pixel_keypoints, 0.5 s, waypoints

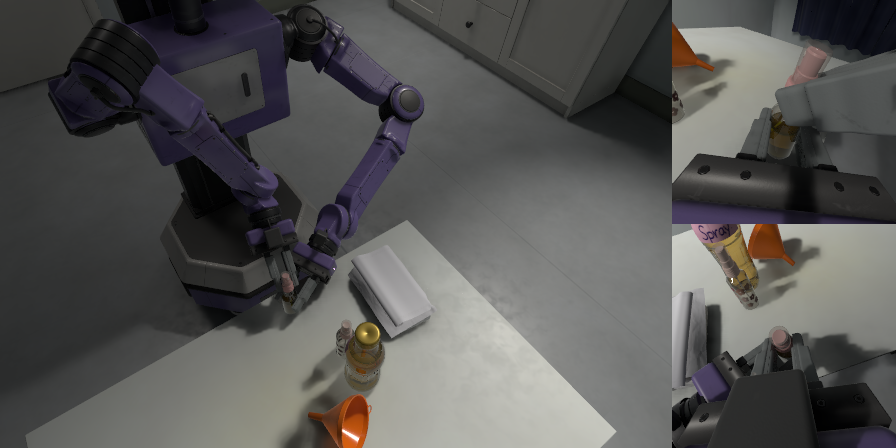R -102 120 870, 30 95 4, -92 30 -25, 22. L -100 163 899, -50 81 -32, -86 -40 31, 32. Camera 845, 0 -62 -79

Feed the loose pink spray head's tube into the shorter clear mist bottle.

R434508478455588497446592503 L481543501443607500459620503
